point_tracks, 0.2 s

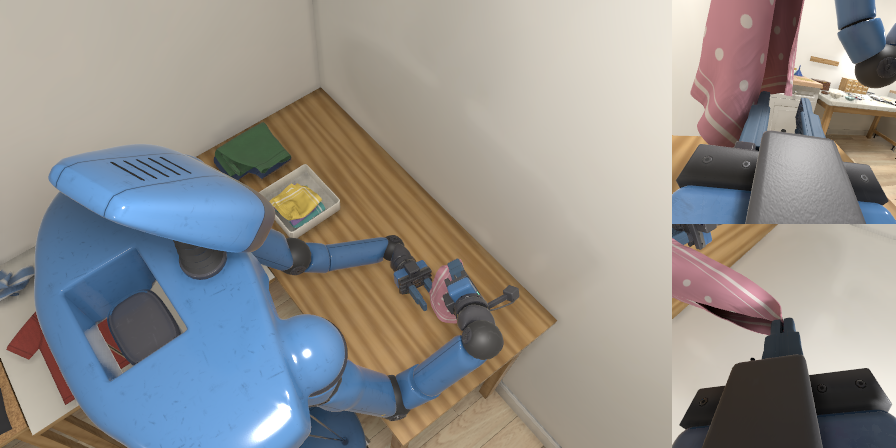R 269 97 1274, -6 -56 82, -54 -68 -50, 2. L 251 206 1505, 39 61 -69, -91 38 -18, 33. Base. Camera 2378, -5 -52 -85
0: (468.2, 302.5, 1.175)
1: (456.9, 269.3, 1.279)
2: (452.7, 263.0, 1.268)
10: (407.8, 270.5, 1.588)
11: (420.9, 304.5, 1.501)
12: (438.3, 296.4, 1.510)
base: (0.000, 0.000, 0.000)

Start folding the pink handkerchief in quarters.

0: (468.1, 302.5, 1.175)
1: (457.1, 269.7, 1.280)
2: (452.4, 262.6, 1.268)
10: (407.3, 267.3, 1.579)
11: (420.5, 301.3, 1.492)
12: (438.0, 293.1, 1.501)
